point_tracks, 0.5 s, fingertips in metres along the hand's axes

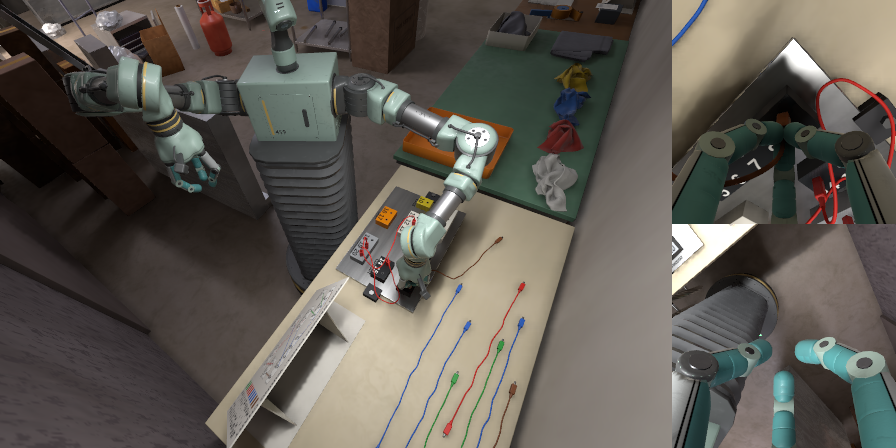R -314 -102 713, 10 58 80, -99 -5 16, 23, tips 0 -20 147, 17 10 146, -17 9 146. L 227 177 922, 11 57 82, -76 58 -30, 2, tips 0 8 145, 8 -4 145, -8 -4 145. Base. Camera 947, -10 -59 -80
0: (175.7, 139.2, 0.616)
1: (210.7, 180.4, 0.709)
2: (194.3, 179.9, 0.716)
3 thumb: (0.000, -0.020, 0.147)
4 index: (0.017, 0.010, 0.146)
5 middle: (-0.017, 0.009, 0.146)
10: (413.1, 262.7, 0.824)
11: (406.8, 282.9, 0.918)
12: (411.6, 278.4, 0.925)
13 thumb: (0.000, 0.008, 0.145)
14 index: (0.008, -0.004, 0.145)
15 middle: (-0.008, -0.004, 0.145)
base: (0.000, 0.000, 0.000)

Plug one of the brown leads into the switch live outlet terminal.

0: (175.7, 139.2, 0.616)
1: (210.8, 180.4, 0.709)
2: (194.2, 179.8, 0.717)
4 index: (0.017, 0.010, 0.147)
5 middle: (-0.017, 0.010, 0.147)
10: (412.6, 264.2, 0.831)
11: (406.7, 283.9, 0.926)
12: (411.1, 279.7, 0.932)
13 thumb: (0.000, 0.008, 0.146)
14 index: (0.007, -0.003, 0.145)
15 middle: (-0.007, -0.005, 0.145)
